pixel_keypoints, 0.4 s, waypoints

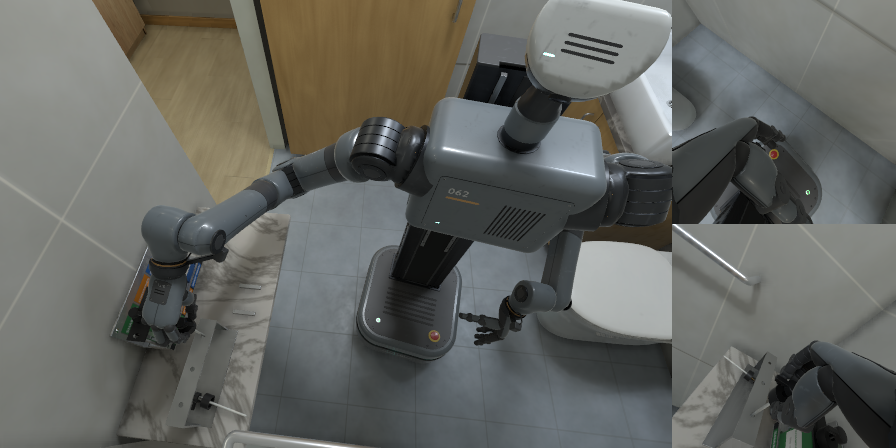R -305 205 686, -2 58 81, -27 78 -56, 24, tips 17 27 123, 25 66 124, 6 68 124, -13 42 57. L 405 311 1006, -75 22 62, -55 -72 -42, 96, tips 17 13 122, 29 -106 123, 6 -107 125, -18 -107 121. Base. Camera 1700, -2 -48 -87

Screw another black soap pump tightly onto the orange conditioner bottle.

R280548453316583455308604466t502516496i499493498m500492497r500501499 L677651500 B500500500
